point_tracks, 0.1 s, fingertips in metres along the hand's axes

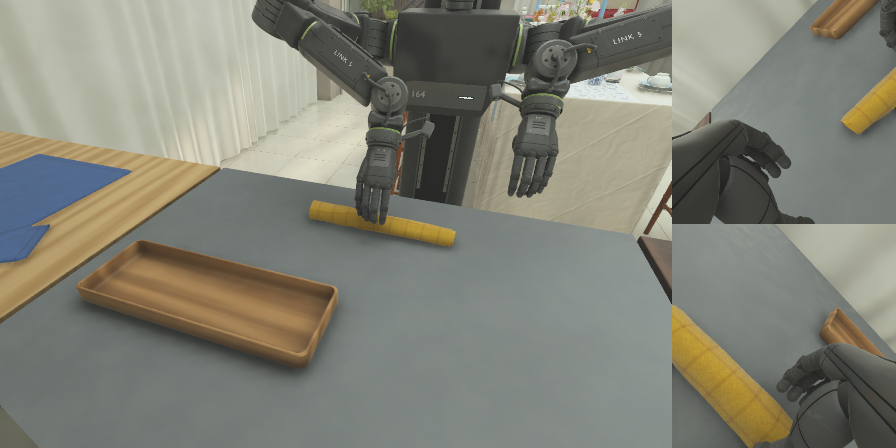R 87 -26 698, 1 82 58, -25 56 -79, 47, tips 13 10 104, 18 69 105, 3 69 105, -11 69 102, -23 70 92. L 318 -73 656, 0 83 55, 36 -51 78, 46, tips 12 -10 104, 18 -69 105, 3 -69 106, -11 -69 102, -23 -70 92. Base. Camera 403, 0 -83 -55
0: (385.1, 150.1, 0.628)
1: (383.4, 200.2, 0.724)
2: (378.1, 218.9, 0.671)
3 thumb: (0.013, 0.010, 0.104)
4 index: (0.018, 0.069, 0.105)
5 middle: (0.003, 0.069, 0.105)
6 ring: (-0.011, 0.069, 0.102)
7 little: (-0.023, 0.070, 0.092)
10: (533.8, 114.7, 0.590)
11: (513.5, 174.2, 0.682)
12: (514.1, 190.0, 0.631)
13 thumb: (0.012, -0.010, 0.104)
14 index: (0.018, -0.069, 0.105)
15 middle: (0.003, -0.069, 0.106)
16 ring: (-0.011, -0.069, 0.102)
17 little: (-0.023, -0.070, 0.092)
base: (0.000, 0.000, 0.000)

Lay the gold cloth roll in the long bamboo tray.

0: (384.9, 157.7, 0.640)
1: (382.3, 208.1, 0.730)
2: (378.6, 223.8, 0.685)
3 thumb: (0.013, 0.015, 0.104)
4 index: (0.018, 0.066, 0.105)
5 middle: (0.003, 0.067, 0.105)
6 ring: (-0.011, 0.067, 0.102)
7 little: (-0.023, 0.068, 0.092)
10: (533.9, 114.6, 0.590)
11: (513.6, 174.2, 0.682)
12: (514.2, 189.9, 0.631)
13 thumb: (0.013, -0.010, 0.104)
